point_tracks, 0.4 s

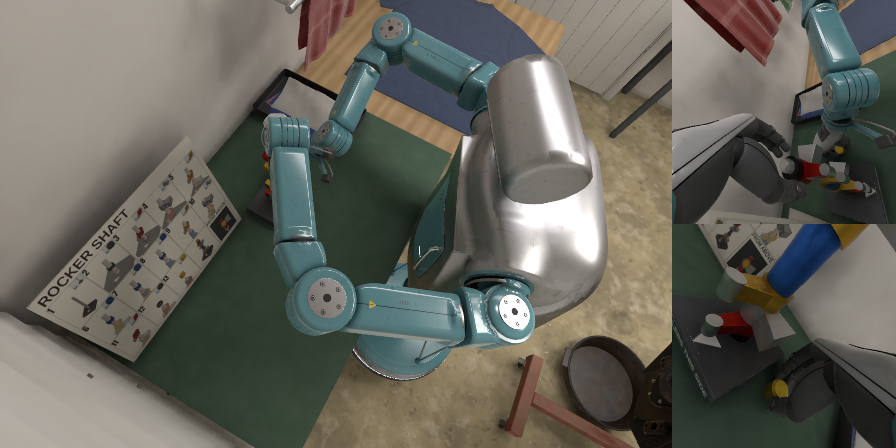R -130 -140 1158, -10 36 93, -98 -18 -4, 21, tips 14 27 124, 23 64 125, 4 63 125. L -132 -158 907, -22 43 88, 19 90 -39, 49, tips 15 -14 125, 21 -79 126, 5 -79 125. Base. Camera 1012, 11 -43 -90
0: (288.8, 151.0, 1.047)
1: (296.2, 174.8, 1.158)
2: (281.7, 172.1, 1.157)
3: (0.014, 0.027, 0.124)
4: (0.023, 0.064, 0.125)
5: (0.004, 0.063, 0.125)
10: (281.1, 115.6, 0.801)
11: (277.5, 164.5, 0.893)
12: (273.1, 138.3, 0.920)
13: (0.015, -0.014, 0.125)
14: (0.021, -0.079, 0.126)
15: (0.005, -0.079, 0.125)
base: (0.000, 0.000, 0.000)

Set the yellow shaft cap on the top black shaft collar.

0: (289.4, 146.7, 1.031)
1: (294.1, 170.7, 1.143)
2: (284.8, 168.9, 1.142)
3: (0.019, 0.058, 0.112)
4: (0.020, 0.042, 0.117)
5: (0.005, 0.054, 0.121)
10: (282.0, 106.5, 0.781)
11: (277.6, 158.0, 0.871)
12: (273.0, 131.3, 0.899)
13: (0.015, -0.015, 0.125)
